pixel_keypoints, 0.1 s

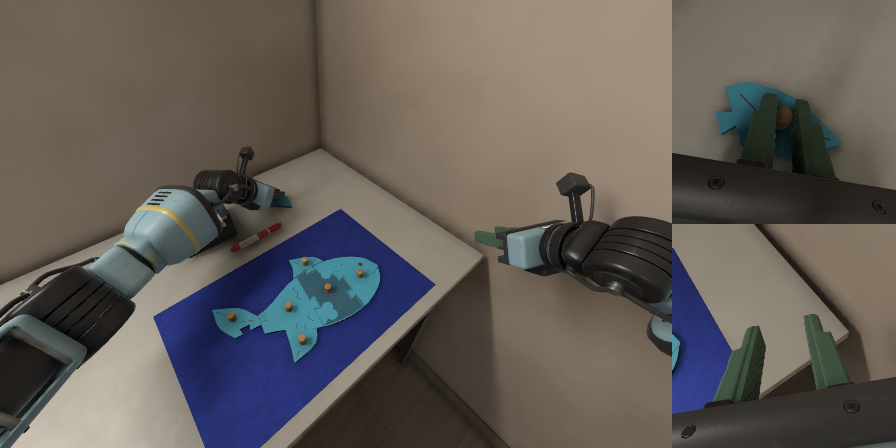R 283 20 501, -20 -9 98, 97 -18 18, 32. L -162 -84 760, 39 -3 92, 87 35 -35, 13. Base. Head 0 46. Camera 510, 0 -70 -72

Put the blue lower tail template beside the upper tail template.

R718531500 L411447498443454502438451496
